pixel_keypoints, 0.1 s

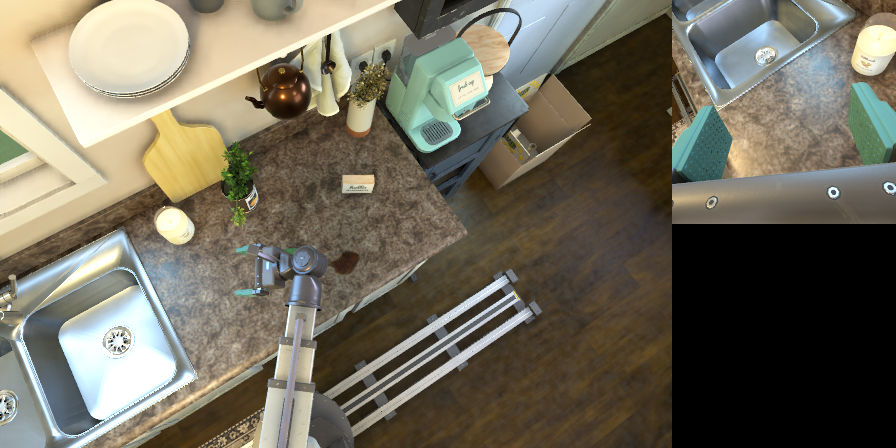R -226 118 1076, -91 16 39, -4 -95 30, 94. Base. Camera 2326, 4 -31 -95

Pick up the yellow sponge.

R451560501408603501409536501 B499463501
